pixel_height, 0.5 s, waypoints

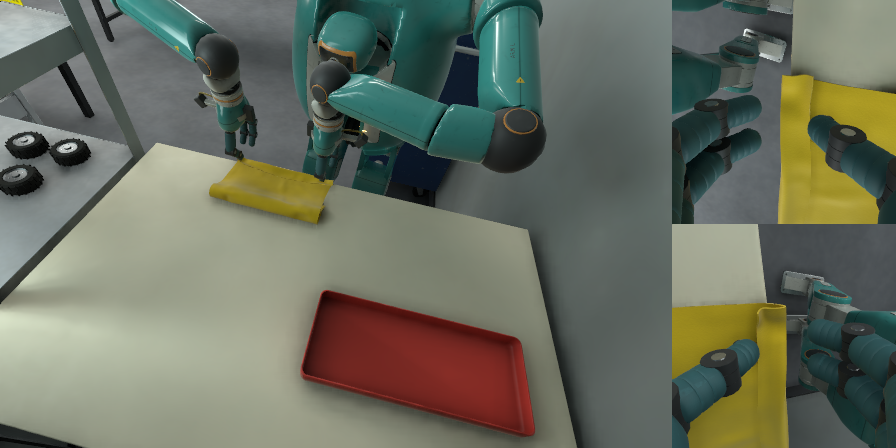R -167 503 629, 5 98 20, 23 -21 95, 29, tips 0 -24 146, 12 22 146, -12 22 146. L 32 504 580, 4 98 19, -23 20 -95, 28, tips 0 23 146, 12 -21 146, -12 -21 147. Base. Camera 552, 9 77 63, 99 -11 0

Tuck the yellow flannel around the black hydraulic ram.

R240178060483501496517t500492500i500509500m500509500 L271187058486498511518t500508500i500491500m500490500 B500500500
